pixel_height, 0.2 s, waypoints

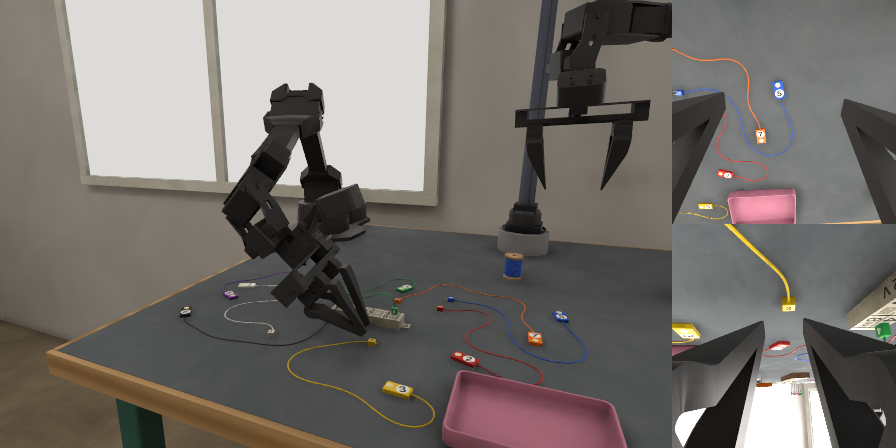R 28 226 459, 69 70 -18, 25 0 97, 22. L 328 72 565, 6 100 1, 87 -4 -49, 66. Camera 258, 0 22 98, 100 1 0

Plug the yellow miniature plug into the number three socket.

R360320032499502500499 L572181185499501501500
